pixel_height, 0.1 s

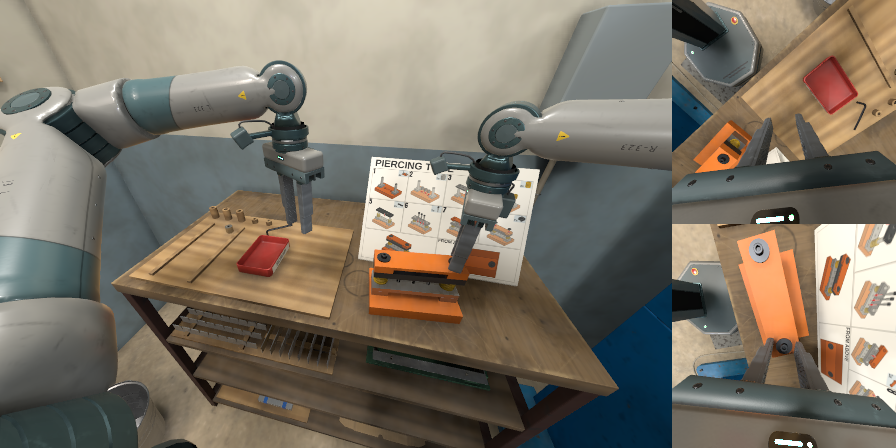R 258 325 355, 0 100 0, 49 0 87, 39. L -83 276 421, 0 100 0, -72 0 69, 42. Base. Head 22 33. Camera 462, 0 55 83, 100 0 0

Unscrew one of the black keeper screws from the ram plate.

R456258137500580500500 L298222186 B500500500 E499500
